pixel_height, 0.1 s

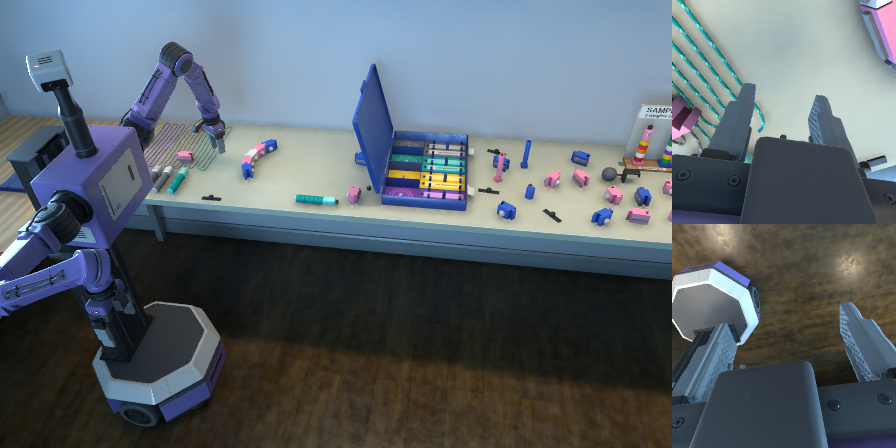R -597 1048 873, 0 100 0, -18 0 -98, 94. L -556 1206 1945, 0 100 0, 65 0 -76, 49. Base. Camera 1298, -3 65 76, 100 5 0

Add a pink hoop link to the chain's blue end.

R118324250 L209145093500440500500 B500500500
